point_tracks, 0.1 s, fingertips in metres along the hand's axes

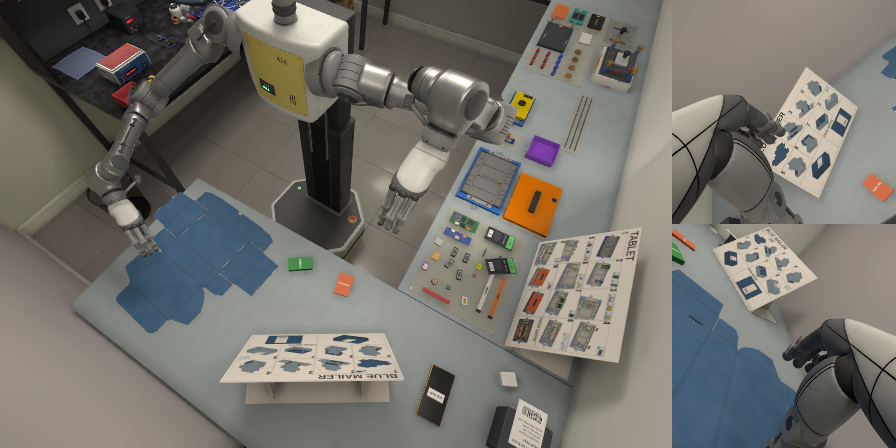R -621 54 1085, 12 78 62, 63 42 -65, 104, tips 9 -10 133, 25 112 135, 7 113 135, -11 113 131. L 137 -47 706, 0 48 88, 57 -72 40, 104, tips 9 10 133, 25 -112 135, 6 -113 135, -11 -113 131. Base. Camera 1092, 0 -49 -87
0: (128.4, 210.1, 1.011)
1: (142.1, 231.1, 1.125)
2: (151.6, 248.3, 1.044)
3 thumb: (0.009, -0.010, 0.133)
4 index: (0.025, 0.112, 0.135)
5 middle: (0.007, 0.113, 0.135)
6 ring: (-0.011, 0.113, 0.131)
10: (410.0, 165.4, 0.601)
11: (412.5, 181.7, 0.730)
12: (384.0, 221.7, 0.681)
13 thumb: (0.009, 0.010, 0.133)
14 index: (0.025, -0.112, 0.135)
15 middle: (0.006, -0.113, 0.135)
16 ring: (-0.011, -0.113, 0.131)
base: (0.000, 0.000, 0.000)

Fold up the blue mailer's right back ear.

0: (124.4, 205.0, 1.029)
1: (139.5, 221.8, 1.150)
2: (151.1, 240.1, 1.079)
10: (409.8, 165.2, 0.601)
11: (412.3, 181.6, 0.730)
12: (383.8, 221.6, 0.681)
